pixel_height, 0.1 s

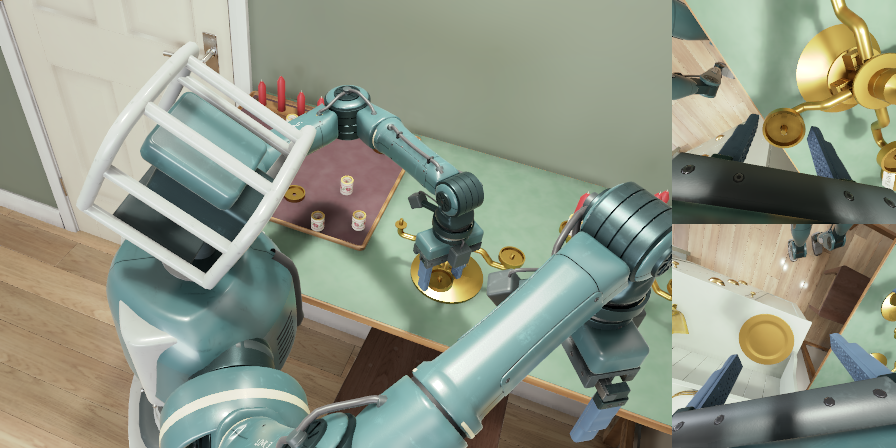R 247 567 356, 0 100 0, -20 0 98, 110. L 232 922 780, 1 100 1, 90 -1 44, 61. Base. Camera 1040, 3 71 70, 100 -4 0

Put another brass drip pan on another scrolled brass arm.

L439270133
